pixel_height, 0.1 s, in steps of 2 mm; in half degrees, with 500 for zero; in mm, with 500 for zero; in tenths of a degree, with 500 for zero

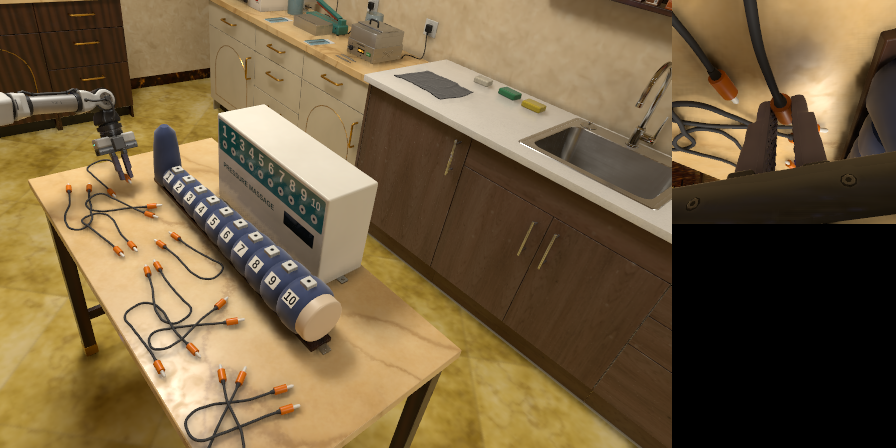R -531 834 1258, 34 87 -36, 74 -1 67, 14. Base. Camera 1687, 8 59 80, 99 -13 0

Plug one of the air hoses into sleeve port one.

R124165446525504513486 B500500500
